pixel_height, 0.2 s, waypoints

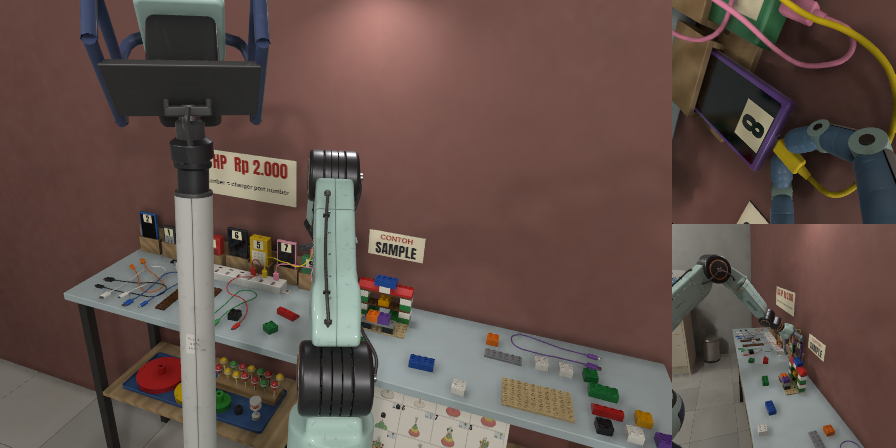R 37 662 1356, 23 59 78, 27 -80 53, 72, tips 0 -107 128, 10 3 135, -14 6 136. Base. Camera 829, 1 39 92, 100 -4 0

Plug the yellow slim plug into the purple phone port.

R339247163500500500485i493498496m508497496 B500500500
